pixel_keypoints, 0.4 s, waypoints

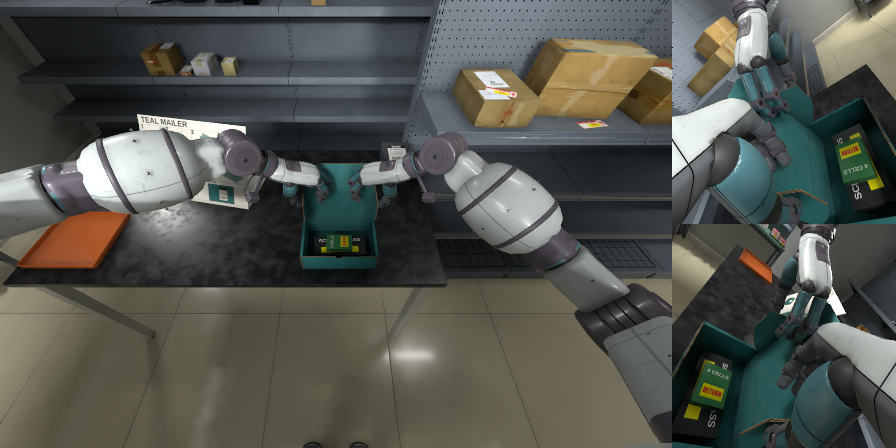R 97 -74 752, -9 45 89, -95 -31 6, 49, tips 22 21 153, 30 89 154, 5 93 155. L -78 -73 752, 8 45 89, -95 31 -7, 42, tips 21 -27 153, 30 -87 154, 6 -90 154. Base. Head 0 52. Camera 1475, 0 -62 -78

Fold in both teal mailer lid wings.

R558401479553456469533447461t500502500i500502500m500500499 L448403476451457466474448460t500503500i500495500m500498500 B500500500
